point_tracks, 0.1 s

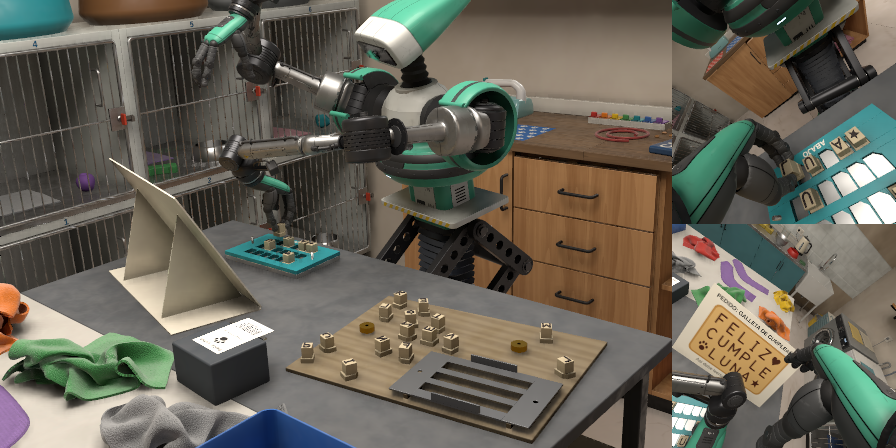R -239 -322 1783, 6 95 32, -83 23 -52, 96, tips 15 -12 123, 21 106 124, 4 106 125, -13 107 122, -28 104 102. L -133 1 1915, 6 95 31, -66 27 -70, 15, tips 15 -32 124, 23 -62 125, 6 -62 125, -10 -43 56, -22 -42 51. Base. Camera 667, -6 -95 -32
0: (220.5, 21.0, 1.745)
1: (249.5, 73.5, 1.813)
2: (202.4, 80.5, 1.753)
3: (0.015, -0.012, 0.123)
4: (0.021, 0.106, 0.124)
5: (0.004, 0.106, 0.125)
6: (-0.013, 0.107, 0.122)
7: (-0.028, 0.104, 0.102)
10: (274.5, 174.4, 1.878)
11: (273.3, 225.5, 1.903)
12: (283.8, 221.5, 1.927)
13: (0.015, -0.032, 0.124)
14: (0.023, -0.062, 0.125)
15: (0.006, -0.062, 0.125)
16: (-0.010, -0.043, 0.056)
17: (-0.022, -0.042, 0.051)
base: (0.000, 0.000, 0.000)

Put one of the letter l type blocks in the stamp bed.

0: (220.4, 21.0, 1.745)
1: (249.4, 73.4, 1.813)
2: (202.2, 80.5, 1.754)
10: (274.3, 176.6, 1.876)
11: (275.8, 226.5, 1.909)
12: (281.8, 224.0, 1.923)
13: (0.016, -0.048, 0.119)
14: (0.022, -0.054, 0.123)
15: (0.006, -0.054, 0.122)
17: (-0.021, -0.042, 0.051)
